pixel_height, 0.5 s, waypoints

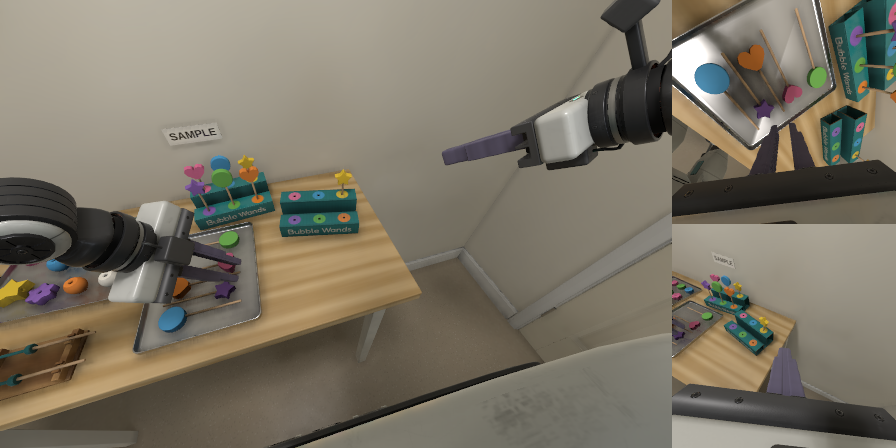R 194 209 342, -45 65 62, 81 0 59, 0. L -199 381 229, 31 89 34, 3 -37 93, 20. Base. Camera 447, 0 74 67, 100 0 0

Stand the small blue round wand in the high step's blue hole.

R452155238500500500501 L182299065459465481500 B500500500
